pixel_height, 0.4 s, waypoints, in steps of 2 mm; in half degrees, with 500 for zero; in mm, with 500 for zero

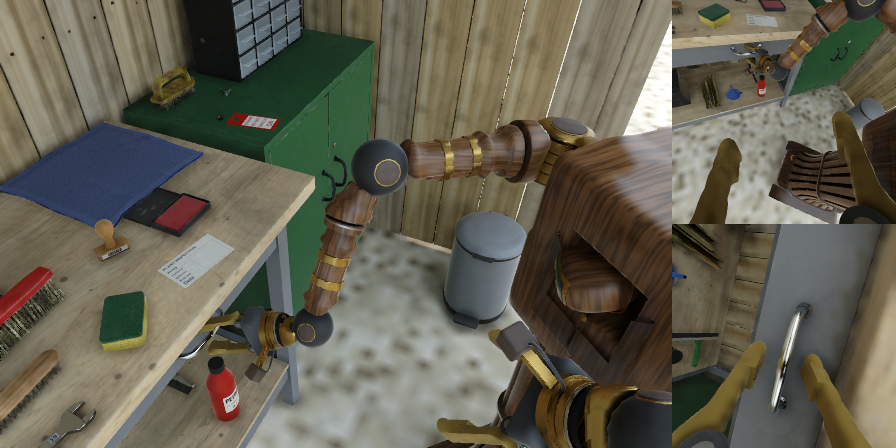R -232 801 604, -93 33 14, -31 -94 15, 41. L 159 509 320, -40 65 64, 57 -38 73, 100. Camera 1601, 0 65 76, 100 0 0

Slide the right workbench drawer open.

R209335400500500500483 L477384546500500500500
